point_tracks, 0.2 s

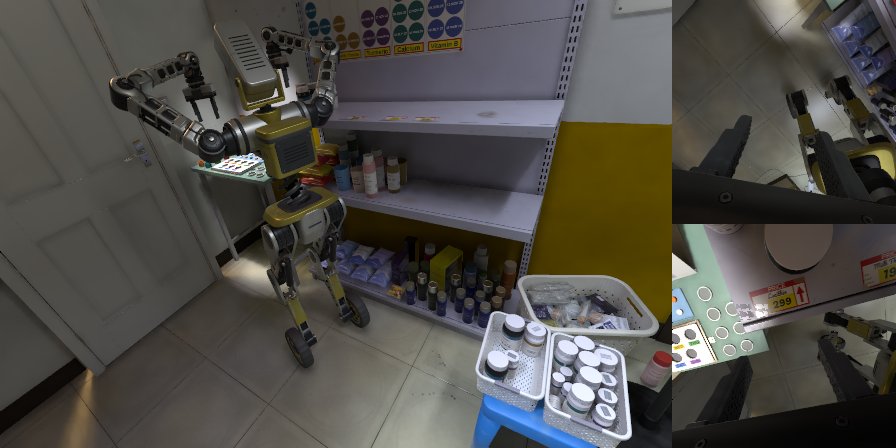R -259 -660 1503, 16 83 54, 79 22 -57, 64. L -525 -440 1301, 15 83 53, 99 -16 -3, 62. Base. Camera 1448, -15 -83 -53
0: (274.0, 56.1, 1.438)
1: (274.6, 84.4, 1.527)
2: (286.8, 83.9, 1.478)
10: (196.3, 85.1, 1.237)
11: (217.3, 114.4, 1.300)
12: (198.0, 117.9, 1.303)
base: (0.000, 0.000, 0.000)

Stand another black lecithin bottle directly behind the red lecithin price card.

0: (267.6, 61.7, 1.400)
1: (267.7, 90.8, 1.485)
2: (281.5, 89.9, 1.442)
10: (196.3, 85.1, 1.237)
11: (217.2, 114.4, 1.300)
12: (198.0, 117.8, 1.302)
